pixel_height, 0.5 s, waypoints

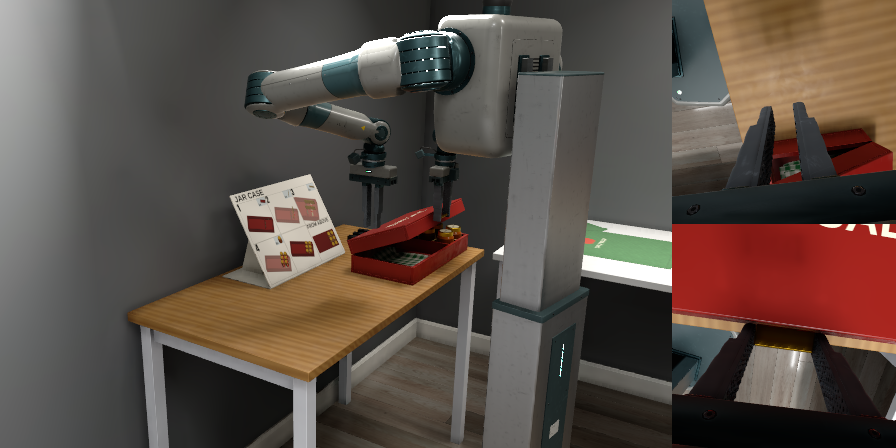R 350 527 2041, 0 100 0, 54 0 84, 60. L 107 482 1770, 0 100 0, -83 0 56, 21. Base. Camera 700, 0 26 96, 100 -1 0

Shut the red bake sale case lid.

R446235107500500499492 L371222218500500500500 B500499500
